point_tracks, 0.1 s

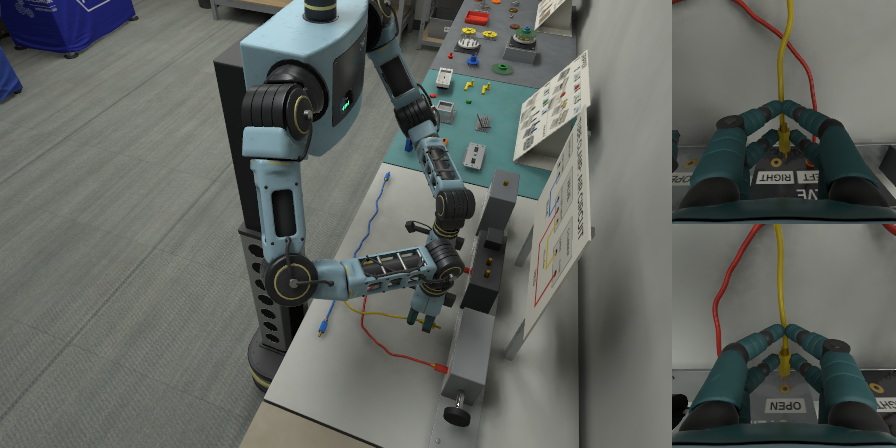R 195 221 1006, -6 68 73, 36 -67 65, 0, tips 19 -7 132, 19 8 132, -19 13 131, -19 -12 130. L 244 105 1102, -6 66 75, 36 -68 64, 0, tips 19 4 131, 19 -8 131, -19 -12 131, -19 13 131. Base. Camera 949, 2 -69 -72
0: (430.1, 288.9, 0.918)
1: (417.5, 321.5, 1.000)
2: (419.5, 314.5, 1.013)
3: (0.019, -0.007, 0.132)
4: (0.019, 0.008, 0.132)
5: (-0.019, 0.013, 0.131)
6: (-0.019, -0.012, 0.130)
10: (442.5, 233.7, 1.013)
11: (431.7, 261.2, 1.108)
12: (429.9, 267.0, 1.096)
13: (0.019, 0.004, 0.131)
14: (0.019, -0.008, 0.131)
15: (-0.019, -0.012, 0.131)
16: (-0.019, 0.013, 0.131)
base: (0.000, 0.000, 0.000)

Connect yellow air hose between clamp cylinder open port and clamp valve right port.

0: (433.0, 294.5, 0.927)
1: (420.6, 326.5, 1.008)
2: (422.6, 319.4, 1.022)
3: (0.019, 0.024, 0.110)
4: (0.019, -0.034, 0.097)
5: (-0.019, -0.027, 0.102)
6: (-0.019, 0.027, 0.102)
10: (445.1, 245.5, 1.021)
11: (434.3, 272.5, 1.116)
12: (432.7, 278.4, 1.102)
13: (0.019, -0.025, 0.110)
14: (0.019, 0.033, 0.097)
15: (-0.019, 0.029, 0.100)
16: (-0.019, -0.027, 0.101)
